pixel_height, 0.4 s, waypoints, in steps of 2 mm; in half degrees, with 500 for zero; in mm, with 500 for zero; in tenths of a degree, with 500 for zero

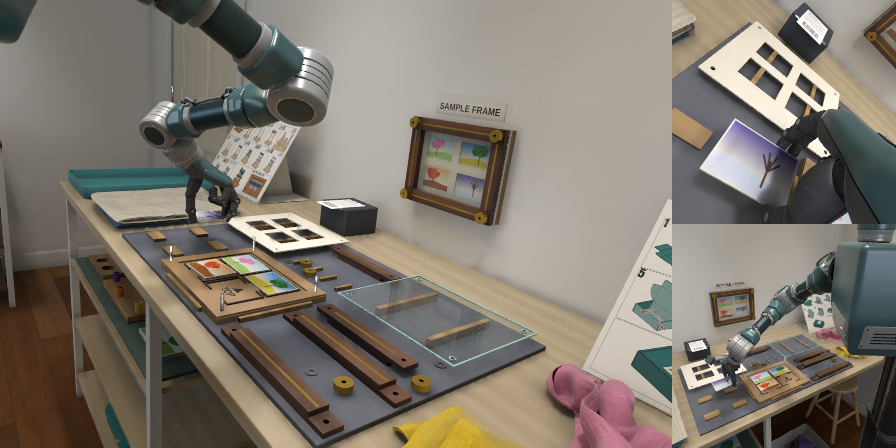R -247 303 1041, 0 100 -1, 80 0 60, 58, tips 15 10 124, 24 84 126, 7 83 125, -10 40 58, -21 40 52. Base. Camera 1188, 3 27 96, 100 -10 0

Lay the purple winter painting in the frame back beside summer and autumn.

R219230442497500498485t501508500i499496499m500496499r500503498l500502498 B500500500
